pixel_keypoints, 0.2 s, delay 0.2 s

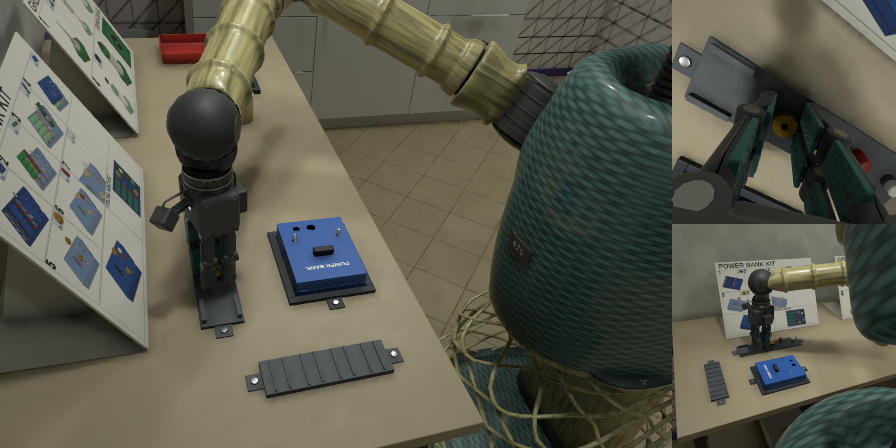R -179 61 824, -9 78 61, -54 -56 63, 26. Camera 609, 9 -78 -62

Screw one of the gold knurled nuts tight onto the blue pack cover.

R374464502380568513375555493
